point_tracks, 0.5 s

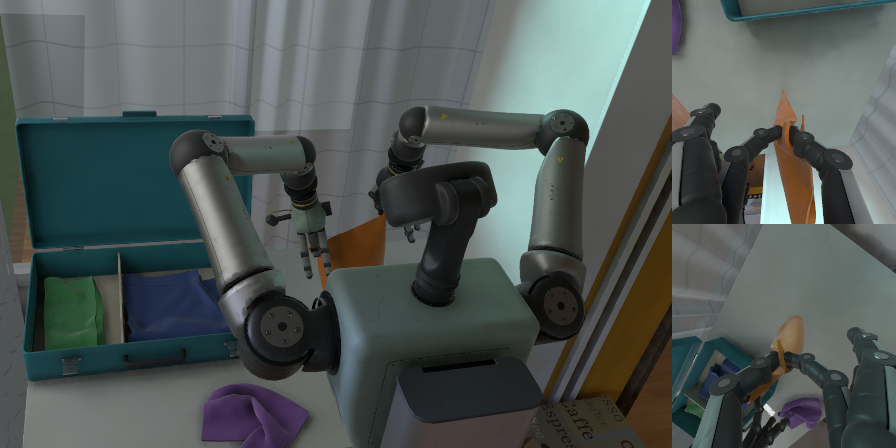R 120 -26 1693, -16 63 76, 79 54 -29, 0, tips 0 -11 142, 23 77 145, 0 5 142, -23 89 140. L -46 57 1684, 15 73 67, -8 -66 74, 0, tips 0 10 146, 23 -78 145, 0 -7 147, -23 -87 142. Base. Camera 1320, 13 -80 -59
0: (396.3, 178.1, 1.602)
1: (381.8, 210.0, 1.696)
2: (388.6, 214.5, 1.691)
3: (0.000, -0.011, 0.142)
4: (0.023, 0.077, 0.145)
5: (0.000, 0.005, 0.142)
6: (-0.023, 0.089, 0.140)
10: (306.5, 209.8, 1.604)
11: (315.3, 244.3, 1.692)
12: (315.8, 250.1, 1.677)
13: (0.000, 0.010, 0.146)
14: (0.023, -0.078, 0.145)
15: (0.000, -0.007, 0.147)
16: (-0.023, -0.087, 0.142)
base: (0.000, 0.000, 0.000)

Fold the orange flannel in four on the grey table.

0: (395.2, 182.1, 1.613)
1: (384.0, 213.6, 1.709)
2: (389.5, 218.9, 1.700)
3: (0.000, 0.010, 0.131)
4: (0.023, 0.078, 0.145)
5: (0.000, -0.023, 0.124)
10: (309.8, 205.6, 1.596)
11: (313.2, 239.5, 1.688)
12: (314.3, 245.5, 1.673)
13: (0.000, -0.020, 0.127)
15: (0.000, 0.035, 0.116)
16: (-0.023, -0.089, 0.139)
